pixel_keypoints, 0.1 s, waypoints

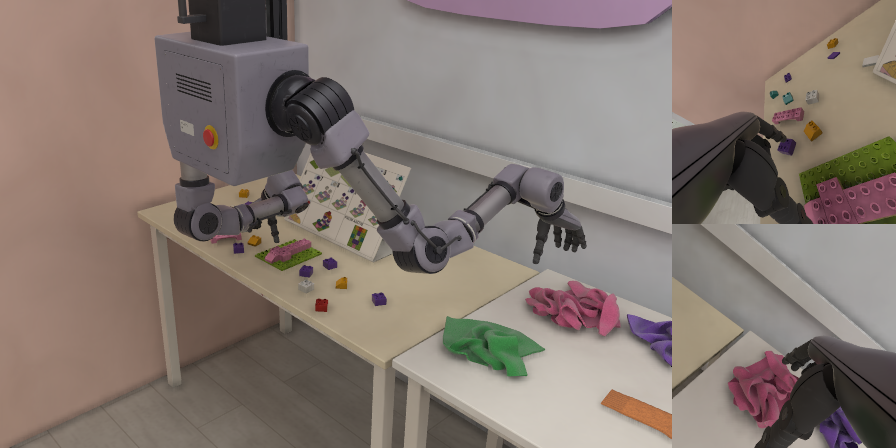R 510 66 1607, -1 91 41, 73 -27 62, 96, tips 15 -12 123, 26 105 124, 5 106 125, -16 106 122, -40 102 103. L -223 30 2006, -1 91 41, 82 24 -52, 70, tips 15 12 123, 26 -102 126, 5 -44 74, -11 -40 66, -27 -38 59. Base. Camera 910, 1 -91 -41

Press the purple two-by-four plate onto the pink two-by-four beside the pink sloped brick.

R717470500697551500723529500 L423458500437520499413507502t500500500i500497499m500500499r500500500l500500500 B500524500
